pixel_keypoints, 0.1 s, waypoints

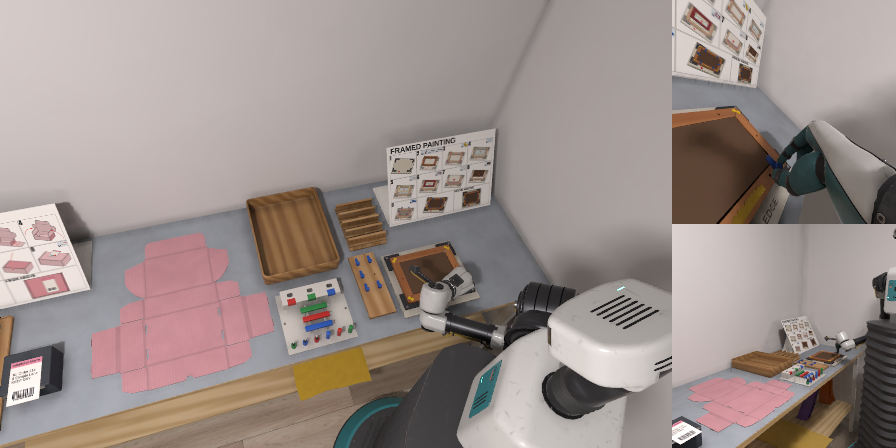R 390 192 1395, 24 34 91, 74 -67 6, 2, tips 15 34 125, 16 57 126, 7 45 63, -10 43 56, -22 42 51. Base. Camera 1292, 6 -57 -82

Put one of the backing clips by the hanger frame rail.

R617577504615591505618587504t501512496i501488496m500499501r500500500l501499501 B500500500
